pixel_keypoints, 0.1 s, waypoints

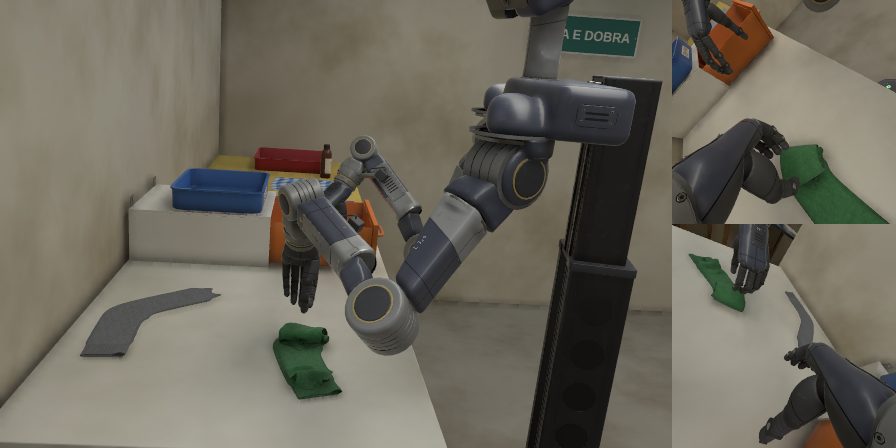R -23 36 1526, -7 96 26, -79 11 -60, 96, tips 15 -12 123, 21 105 124, 4 106 126, -13 107 122, -28 104 102. L -60 158 1242, -9 100 5, -4 4 -100, 43, tips 15 -18 124, 21 -76 125, 4 -77 125, -13 -77 122, -28 -79 109. Base. Camera 1374, 7 -96 -27

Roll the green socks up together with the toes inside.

R493449501508516500470525500t500500500i500500500m500499500r500499500l500500500 L480540521468630511475627514t500502500i500500500m500500500r500500500l500500500 B501500500
